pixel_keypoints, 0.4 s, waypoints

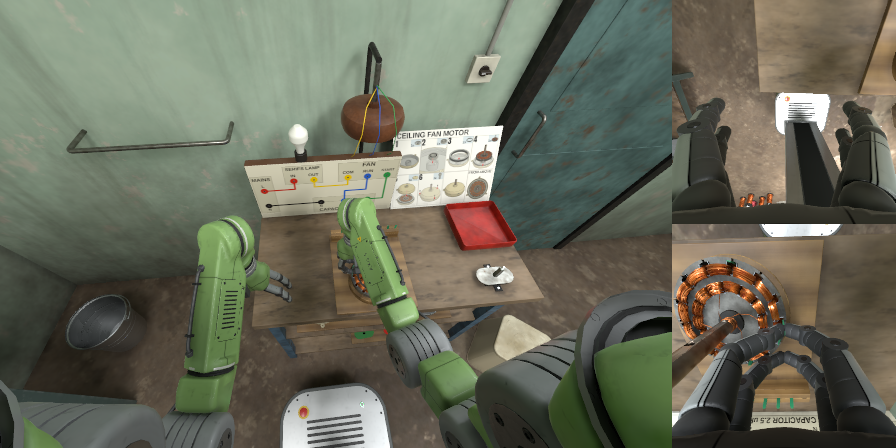R 50 129 815, 0 60 80, -99 8 -6, 0, tips 18 -4 145, 18 6 146, -18 5 146, -18 -5 146. L -196 181 669, 0 60 80, 99 -9 6, 126, tips 18 74 147, 18 -74 147, -18 -74 147, -18 74 147. Base. Camera 831, 0 -60 -80

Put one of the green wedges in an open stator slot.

R517530505519560504510562504t500525484i500462471m500463472r500537472 L410572500
